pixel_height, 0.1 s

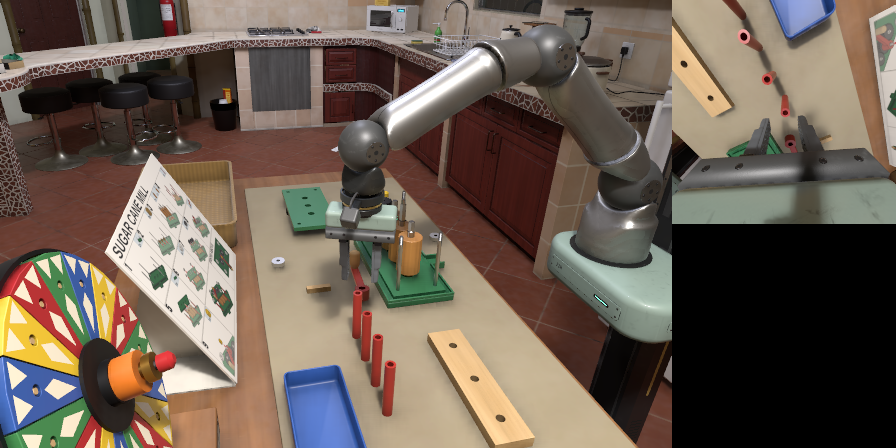R 44 448 713, 0 100 0, -99 0 16, 39. Base. Camera 592, 0 45 90, 100 -1 0

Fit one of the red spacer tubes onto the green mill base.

R358277137500501500500
